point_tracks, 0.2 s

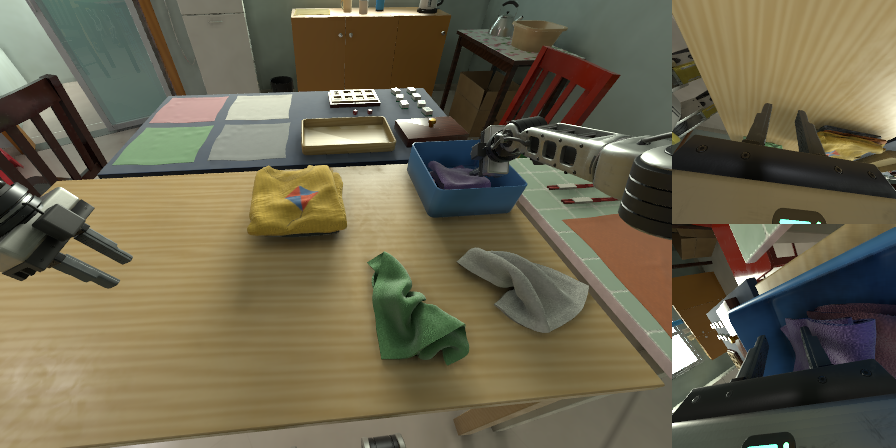R 379 -167 732, 6 3 100, -7 100 -2, 46. L -340 68 413, 42 61 67, -8 -71 70, 34. Base. Head -6 46. Camera 1234, 0 -70 -72
0: (498.6, 148.2, 0.612)
1: (475.2, 149.6, 0.732)
2: (473.8, 173.7, 0.731)
10: (19.0, 219.0, 0.333)
11: (121.7, 253.6, 0.432)
12: (104.3, 282.6, 0.394)
base: (0.000, 0.000, 0.000)
head: (-0.101, 0.798)

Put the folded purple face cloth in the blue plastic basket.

0: (496.7, 149.7, 0.615)
1: (474.0, 150.3, 0.735)
2: (472.5, 174.3, 0.735)
10: (19.1, 219.0, 0.333)
11: (121.7, 253.6, 0.432)
12: (104.4, 282.6, 0.395)
